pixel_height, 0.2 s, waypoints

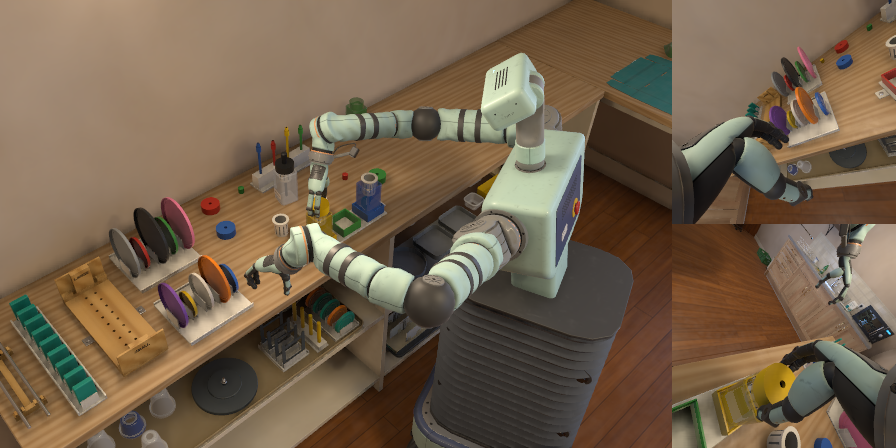R -44 1222 1392, 0 100 0, -34 0 -94, 52, tips 13 6 104, 20 70 105, 5 71 105. L -143 1160 1050, 0 100 0, 94 0 -34, 60, tips 13 -3 104, 20 -75 105, 6 -76 105. Base. Camera 1361, 0 68 73, 100 0 0

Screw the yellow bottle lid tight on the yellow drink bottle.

R318204138500502500485t499500500i500498500m500495500 L270286201500500500501t500500500i500500500m500499500
